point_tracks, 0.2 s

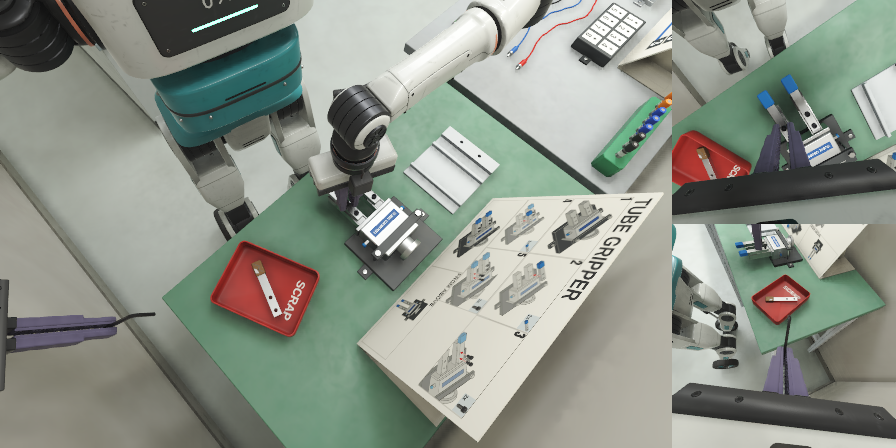R -342 153 533, 53 15 83, 25 91 -32, 4. L 22 -43 692, -2 34 94, 93 -33 14, 13. Base. Camera 703, 3 -34 -94
0: (-3.3, 335.9, 0.433)
1: (103.0, 318.8, 0.537)
2: (103.7, 335.0, 0.529)
10: (350.4, 170.3, 0.579)
11: (354.5, 197.6, 0.694)
12: (338.4, 203.2, 0.689)
base: (0.000, 0.000, 0.000)

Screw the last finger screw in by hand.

0: (-3.5, 335.9, 0.432)
1: (102.9, 320.0, 0.536)
2: (103.5, 333.6, 0.529)
10: (350.4, 170.3, 0.579)
11: (352.1, 194.4, 0.696)
12: (340.7, 206.2, 0.687)
